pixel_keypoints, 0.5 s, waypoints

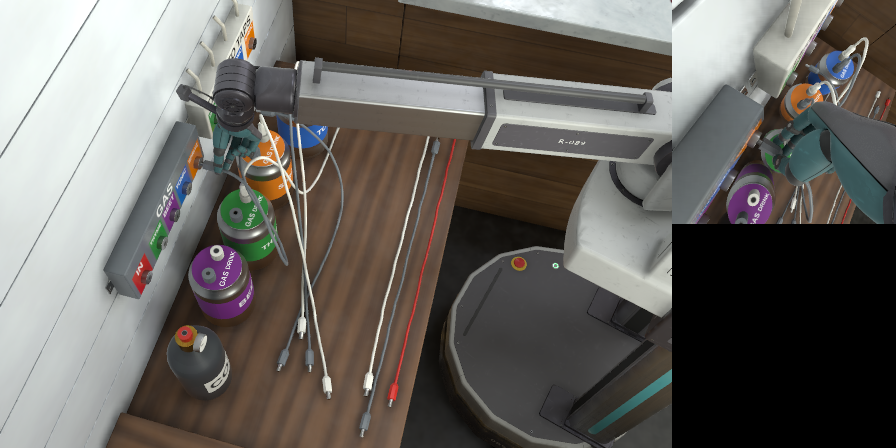R -221 -112 1318, -33 82 46, 21 -41 89, 5, tips 13 36 121, 26 59 122, 6 53 123, -8 29 70, -16 30 60. Base. Camera 2155, 0 -49 -87

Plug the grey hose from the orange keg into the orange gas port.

R396325500377412502381406498t509545469i493474489m497473483r500500494l500500498 B500500500
